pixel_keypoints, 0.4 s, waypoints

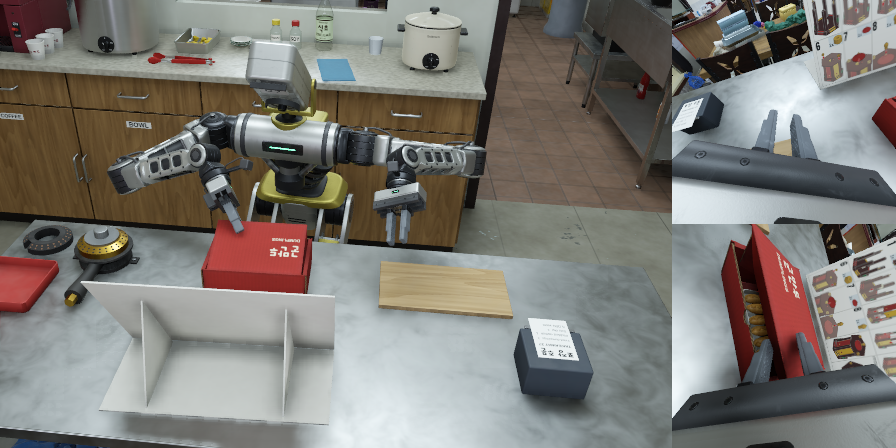R -226 13 1457, 45 86 -24, -4 -25 -97, 34. L 133 30 1349, -11 85 -51, -86 17 48, 20. Base. Camera 1706, 3 -84 -53

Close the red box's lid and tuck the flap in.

R381434482409500517401504491 L602463495594533491609524486 B500500500
